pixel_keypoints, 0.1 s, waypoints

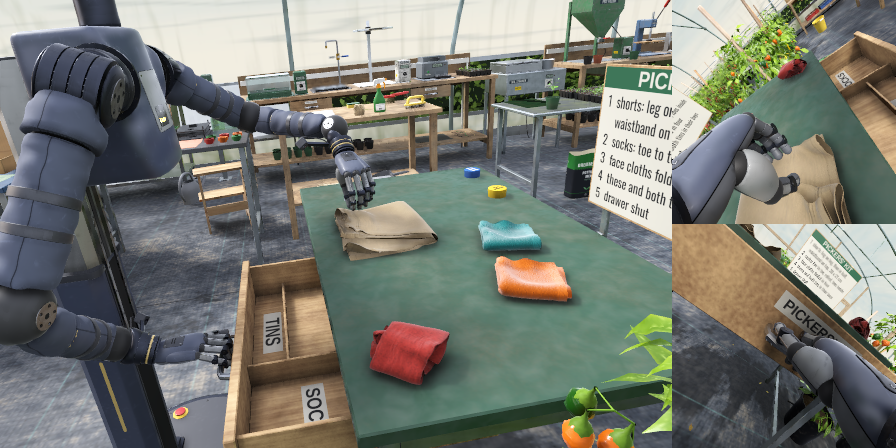R -260 319 977, 56 73 39, 81 -58 -9, 0, tips 64 96 80, 23 83 106, 5 84 111, -13 81 106, -33 105 102. L 41 -51 1132, 15 97 19, -28 -14 95, 27, tips 15 -26 124, 21 -67 125, 4 -68 125, -13 -68 122, -28 -70 109. Base. Camera 1317, -9 -92 -38

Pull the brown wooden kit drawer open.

R326668480360720493368713494t500500500i499498499m500500500r500498500l500500500 L507399500512467497517469503t500501500i500499500m500500500r500500500 B500500500
